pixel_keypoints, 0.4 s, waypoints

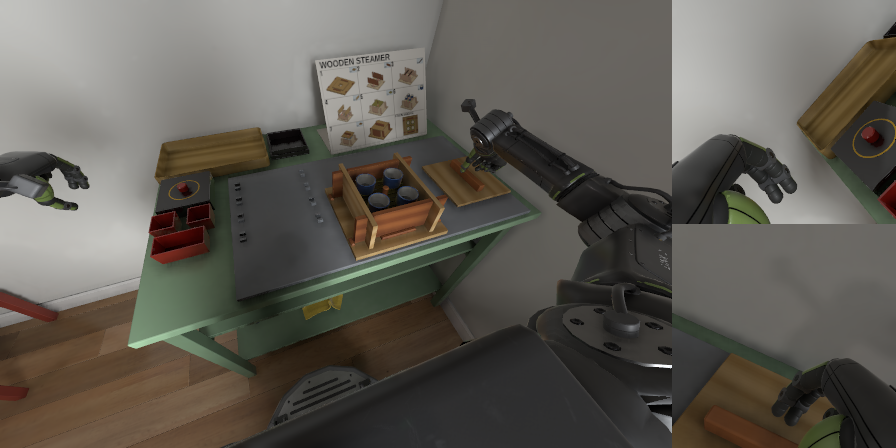R 417 -175 724, -10 37 92, 95 -25 21, 34, tips 15 22 124, 24 71 125, 7 71 125, -10 40 66, -22 39 60. L -526 -60 470, -19 38 91, 13 92 -36, 32, tips 15 -23 125, 24 -71 125, 6 -70 125, -10 -40 66, -22 -39 60. Base. Head -19 51. Camera 519, 0 -63 -77

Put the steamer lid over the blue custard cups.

R657383527624423525635418522t500505500i500498500m500498500r501500500l501500500 L175397501235474498242436503t500500500i500499500m500499500r500500500l500500500 B500500500 E500500
